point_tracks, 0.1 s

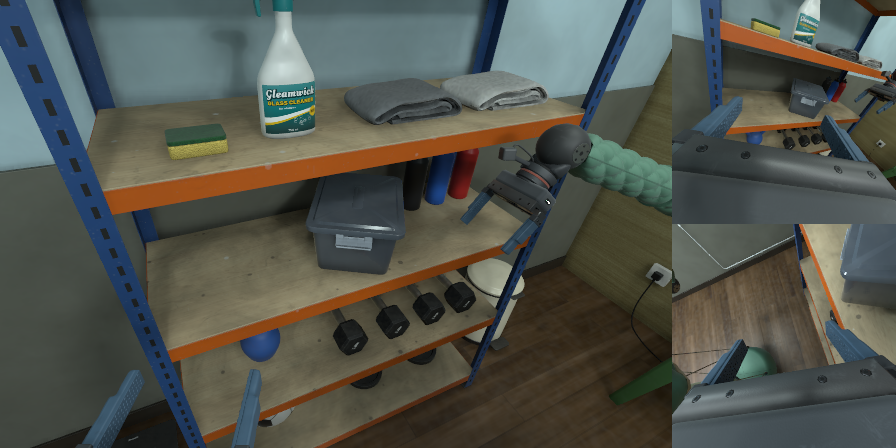R 302 15 713, -61 77 19, -34 -47 82, 110. L -142 161 352, 0 -51 86, 100 -1 -1, 110. Camera 638, 3 -81 -58
0: (528.1, 183.3, 0.690)
1: (509.3, 247.7, 0.659)
2: (464.9, 216.0, 0.766)
10: (132.0, 540.2, 0.249)
11: (257.2, 384.8, 0.351)
12: (126.4, 385.3, 0.352)

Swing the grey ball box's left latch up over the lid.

0: (528.9, 183.4, 0.692)
1: (509.0, 247.0, 0.662)
2: (466.4, 216.1, 0.771)
10: (131.8, 540.3, 0.249)
11: (256.9, 385.0, 0.352)
12: (126.2, 385.5, 0.353)
